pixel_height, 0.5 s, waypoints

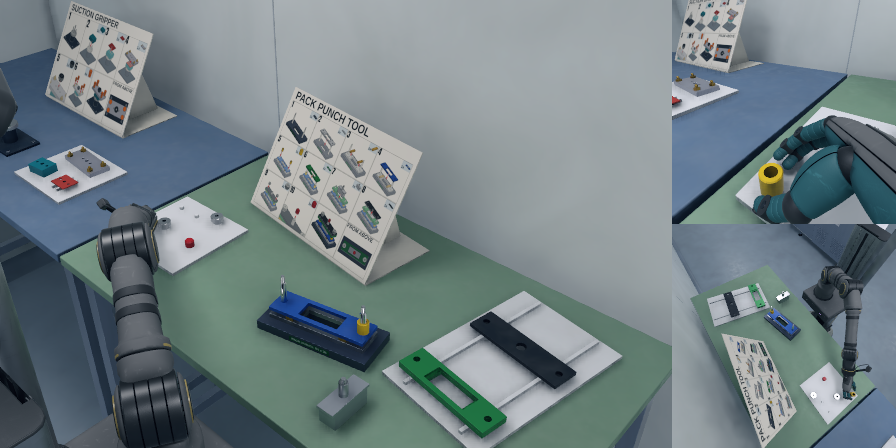R -478 985 1442, -62 70 34, 48 0 88, 38, tips 13 14 104, 20 64 106, 6 64 105. Base. Camera 1013, 0 56 83, 100 1 0

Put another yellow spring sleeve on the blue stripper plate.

R127227027500500500489t500505500i500494500m500495500 B500500500
